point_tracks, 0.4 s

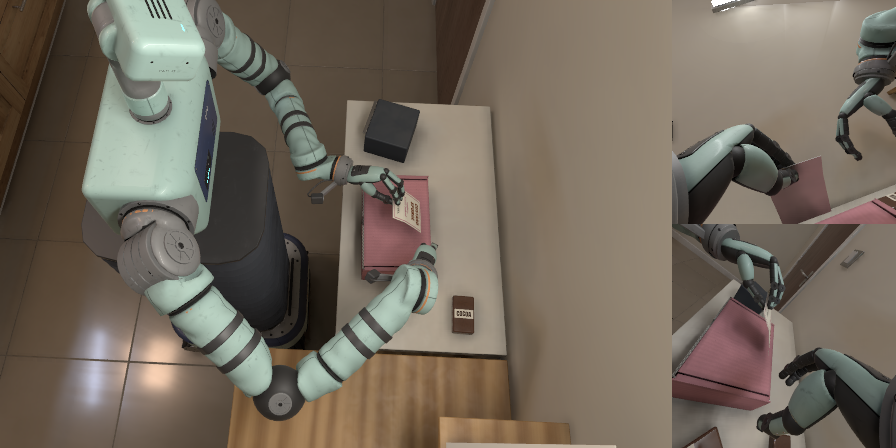R 168 91 1145, 0 36 93, 49 -81 31, 50, tips 13 8 105, 18 71 106, 3 70 105. L 127 -50 1181, 69 66 31, -67 41 62, 0, tips 13 -33 104, 17 -42 104, 3 -45 104. Base. Camera 1250, 1 -38 -92
0: (425.5, 248.6, 1.033)
1: (408.9, 281.2, 1.134)
2: (424.0, 252.9, 1.156)
3: (0.013, 0.008, 0.105)
4: (0.018, 0.071, 0.106)
5: (0.003, 0.070, 0.105)
10: (356.9, 160.5, 1.144)
11: (391.3, 201.6, 1.187)
12: (398.2, 197.5, 1.175)
13: (0.013, -0.033, 0.104)
14: (0.017, -0.042, 0.104)
15: (0.003, -0.045, 0.104)
base: (0.000, 0.000, 0.000)

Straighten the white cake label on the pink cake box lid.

0: (425.7, 248.6, 1.033)
1: (409.0, 281.3, 1.134)
2: (424.2, 252.9, 1.156)
4: (0.018, 0.071, 0.105)
5: (0.003, 0.071, 0.105)
10: (366.9, 161.2, 1.151)
11: (397.5, 203.9, 1.197)
12: (404.9, 200.0, 1.186)
13: (0.014, -0.039, 0.101)
14: (0.017, -0.036, 0.102)
15: (0.003, -0.044, 0.103)
